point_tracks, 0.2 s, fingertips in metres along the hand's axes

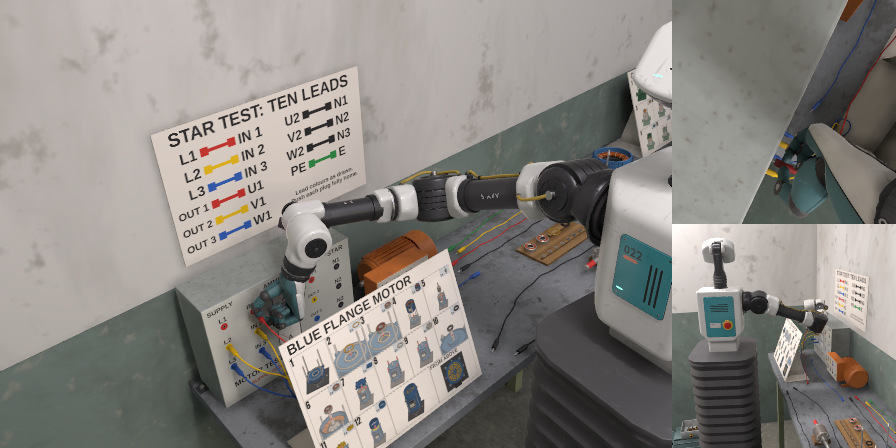R -163 197 1246, -79 61 3, 46 58 67, 0, tips 17 38 106, 19 57 107, 7 45 63, -10 43 55, -22 42 51. Base. Camera 1004, -9 -85 -52
0: (301.9, 283.9, 1.242)
1: (252.6, 317.1, 1.239)
2: (258.0, 321.7, 1.252)
3 thumb: (0.017, 0.038, 0.106)
4 index: (0.019, 0.057, 0.107)
5 middle: (0.007, 0.045, 0.063)
6 ring: (-0.010, 0.043, 0.055)
7 little: (-0.022, 0.042, 0.051)
base: (0.000, 0.000, 0.000)

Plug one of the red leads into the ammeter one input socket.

0: (301.6, 283.6, 1.243)
1: (252.3, 316.7, 1.240)
2: (257.7, 321.3, 1.253)
3 thumb: (0.020, 0.055, 0.096)
4 index: (0.023, 0.039, 0.093)
5 middle: (0.007, 0.045, 0.062)
6 ring: (-0.010, 0.043, 0.056)
7 little: (-0.022, 0.041, 0.051)
